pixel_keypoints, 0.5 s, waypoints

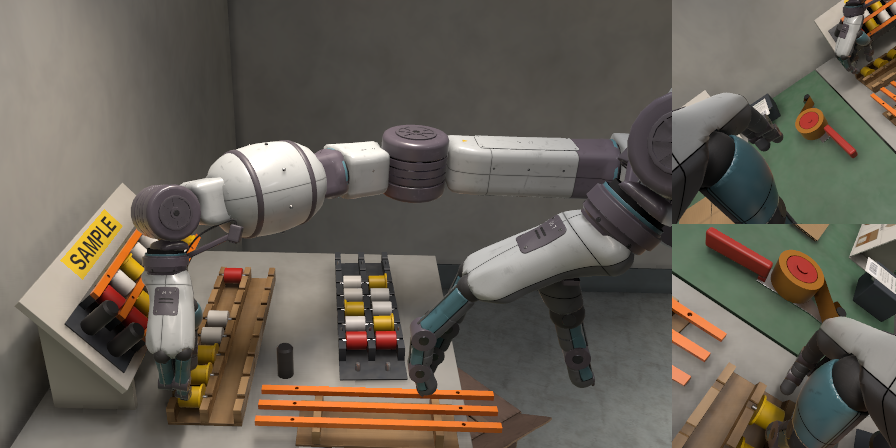R -226 228 1046, 0 78 63, -1 63 -78, 20, tips 21 30 153, 23 86 155, 9 54 92. L 156 134 641, 0 91 42, 100 2 -4, 119, tips 22 14 152, 30 -130 154, 6 -130 154. Base. Camera 726, 0 -91 -42

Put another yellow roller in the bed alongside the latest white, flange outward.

R342669519356732517352760521t500503500i500496500m500500500 L680544499741718499591710499 B500500500
